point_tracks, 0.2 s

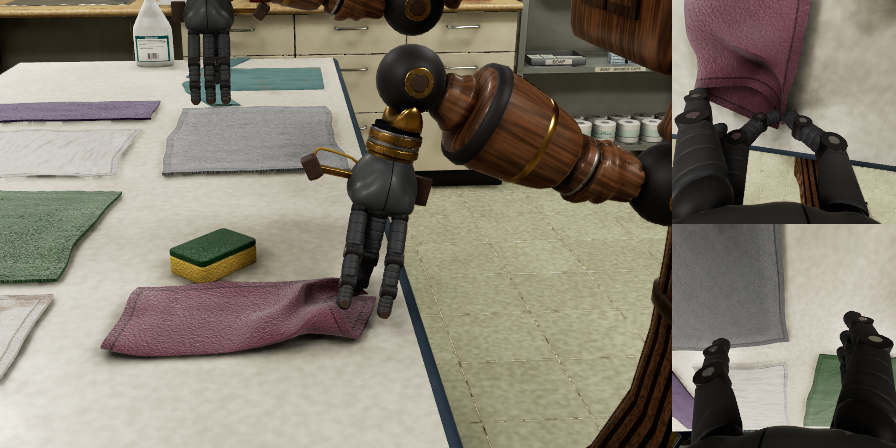R -200 -228 1330, 1 93 37, 8 37 -93, 126, tips 0 -75 145, 23 74 147, 0 74 147, -23 74 147. L 25 62 945, -25 94 23, -8 -26 96, 0, tips 0 8 146, 23 -87 141, 0 -9 148, -23 -78 145. Camera 433, -1 -93 -37
0: (207.6, 7.3, 1.285)
1: (214.8, 74.1, 1.397)
2: (209.6, 93.0, 1.262)
3: (0.000, -0.075, 0.145)
4: (0.023, 0.074, 0.147)
5: (0.000, 0.074, 0.147)
6: (-0.023, 0.074, 0.147)
10: (383.2, 177.4, 0.918)
11: (355.4, 273.7, 0.955)
12: (357.3, 279.2, 0.936)
13: (0.000, 0.008, 0.146)
14: (0.023, -0.087, 0.141)
15: (0.000, -0.009, 0.148)
16: (-0.023, -0.078, 0.145)

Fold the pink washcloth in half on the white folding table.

0: (207.5, 7.4, 1.285)
1: (214.7, 74.2, 1.397)
2: (209.5, 93.1, 1.262)
10: (383.3, 176.2, 0.918)
11: (355.5, 272.5, 0.956)
12: (357.4, 278.0, 0.936)
13: (0.000, -0.017, 0.129)
14: (0.023, -0.089, 0.140)
15: (0.000, 0.030, 0.119)
16: (-0.023, -0.081, 0.144)
